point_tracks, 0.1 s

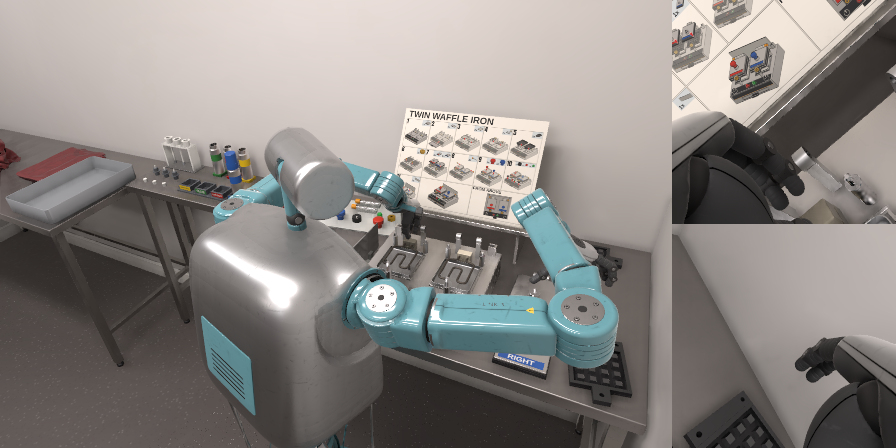R 510 127 1030, 8 84 54, 99 -3 -11, 96, tips 15 -29 113, 21 121 114, 4 122 115. L 213 22 1352, 11 83 54, -48 52 -71, 18, tips 15 -30 124, 24 -62 125, 6 -62 124. Base. Camera 909, -9 -84 -54
0: (579.6, 235.6, 0.965)
1: (541.1, 281.5, 1.036)
2: (596.8, 280.7, 1.023)
3: (0.015, -0.029, 0.113)
4: (0.021, 0.121, 0.114)
5: (0.004, 0.122, 0.115)
10: (408.3, 194.3, 1.287)
11: (407.1, 234.2, 1.338)
12: (412.0, 227.2, 1.365)
13: (0.015, -0.030, 0.124)
14: (0.024, -0.062, 0.125)
15: (0.006, -0.062, 0.124)
base: (0.000, 0.000, 0.000)

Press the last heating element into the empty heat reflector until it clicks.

0: (591.4, 262.1, 0.973)
1: (551.8, 304.2, 1.048)
2: (608.7, 307.0, 1.027)
3: (0.015, -0.028, 0.114)
4: (0.021, 0.120, 0.115)
5: (0.004, 0.121, 0.117)
10: (402.5, 183.4, 1.285)
11: (399.9, 224.6, 1.333)
12: (407.2, 216.2, 1.366)
13: (0.015, -0.024, 0.124)
14: (0.024, -0.068, 0.125)
15: (0.006, -0.068, 0.124)
